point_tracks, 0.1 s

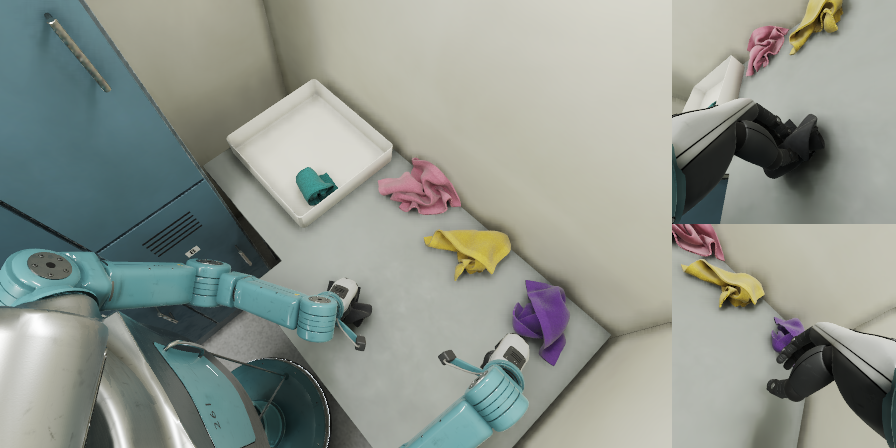R 323 270 774, 7 42 90, 77 -60 23, 29, tips 15 25 124, 21 69 125, 4 69 125. L 21 198 890, 2 55 83, -35 78 -51, 7, tips 14 -34 125, 24 -55 125, 4 -58 124. Base. Camera 1744, -7 -43 -90
0: (514.6, 348.4, 0.666)
1: (485.4, 364.1, 0.768)
2: (501.5, 347.8, 0.779)
3: (0.015, 0.025, 0.124)
4: (0.021, 0.069, 0.125)
5: (0.004, 0.069, 0.125)
10: (344.0, 286.5, 0.790)
11: (341.7, 313.1, 0.883)
12: (345.8, 302.6, 0.897)
13: (0.014, -0.034, 0.125)
14: (0.024, -0.055, 0.125)
15: (0.004, -0.058, 0.124)
base: (0.000, 0.000, 0.000)

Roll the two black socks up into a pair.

0: (514.5, 348.4, 0.666)
1: (485.2, 364.2, 0.769)
2: (501.5, 347.7, 0.780)
10: (345.4, 279.1, 0.796)
11: (342.3, 309.1, 0.884)
12: (345.1, 301.7, 0.896)
13: (0.019, -0.066, 0.112)
14: (0.019, -0.036, 0.117)
15: (0.004, -0.051, 0.121)
